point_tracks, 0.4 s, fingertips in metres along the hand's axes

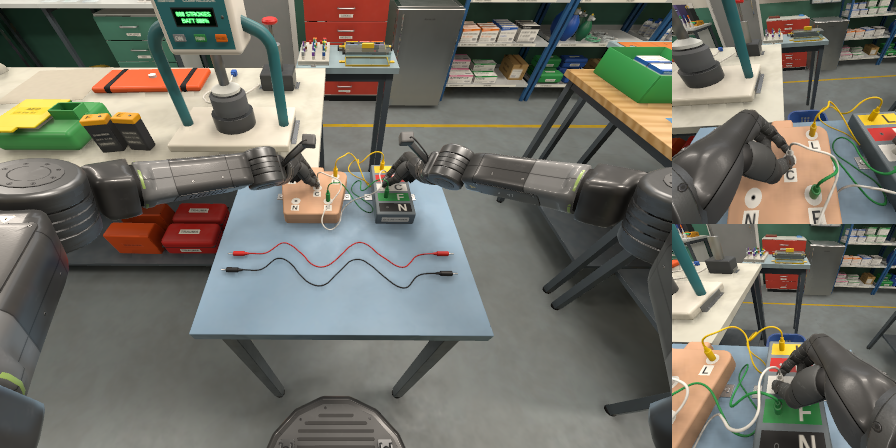R 136 -116 748, -55 41 73, 27 -74 62, 0, tips 18 35 124, 17 55 125, 7 45 63, -10 43 55, -22 42 51. L -56 -114 743, 52 41 75, 26 76 -60, 0, tips 16 -37 123, 16 -56 125, 7 -45 63, -10 -42 56, -22 -42 51. Base. Head 0 49. Camera 558, 0 -65 -76
0: (420.3, 153.3, 0.661)
1: (385.3, 182.2, 0.742)
2: (386.5, 177.4, 0.755)
3 thumb: (0.018, 0.035, 0.124)
4 index: (0.017, 0.055, 0.125)
5 middle: (0.007, 0.045, 0.063)
6 ring: (-0.010, 0.043, 0.055)
7 little: (-0.022, 0.042, 0.051)
10: (284.4, 153.4, 0.653)
11: (314.8, 182.8, 0.737)
12: (313.2, 177.8, 0.749)
13 thumb: (0.016, -0.037, 0.123)
14 index: (0.016, -0.056, 0.125)
15 middle: (0.007, -0.045, 0.063)
16 ring: (-0.010, -0.042, 0.056)
17 little: (-0.022, -0.042, 0.051)
base: (0.000, 0.000, 0.000)
head: (0.000, 0.857)

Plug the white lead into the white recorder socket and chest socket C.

0: (419.6, 152.4, 0.661)
1: (384.9, 181.8, 0.742)
2: (386.1, 177.0, 0.755)
3 thumb: (0.020, 0.071, 0.105)
4 index: (0.023, 0.020, 0.103)
5 middle: (0.007, 0.044, 0.063)
6 ring: (-0.010, 0.044, 0.055)
7 little: (-0.021, 0.041, 0.051)
10: (284.8, 153.0, 0.652)
11: (315.2, 182.5, 0.736)
12: (313.6, 177.4, 0.748)
13 thumb: (0.019, -0.069, 0.107)
14 index: (0.023, -0.023, 0.106)
15 middle: (0.007, -0.044, 0.063)
16 ring: (-0.010, -0.043, 0.056)
17 little: (-0.021, -0.042, 0.051)
head: (-0.002, 0.855)
